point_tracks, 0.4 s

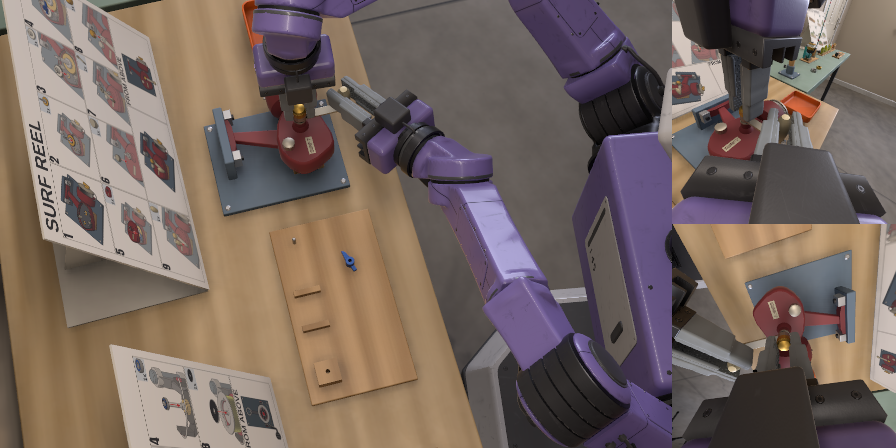R -49 -155 1400, 2 42 91, -99 16 -5, 17. L 10 -171 1400, -69 -56 47, 71 -64 28, 17. Base. Camera 1321, -3 -42 -91
0: (292.2, 54.0, 1.291)
1: (311.6, 103.1, 1.401)
2: (283.6, 107.4, 1.399)
10: (407.7, 140.9, 1.344)
11: (352.3, 85.1, 1.405)
12: (332.6, 102.0, 1.395)
base: (0.000, 0.000, 0.000)

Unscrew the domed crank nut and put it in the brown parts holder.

0: (293.2, 53.7, 1.291)
1: (301.6, 99.5, 1.404)
2: (294.9, 111.3, 1.396)
10: (407.9, 141.0, 1.344)
11: (348.0, 88.8, 1.403)
12: (337.2, 98.1, 1.397)
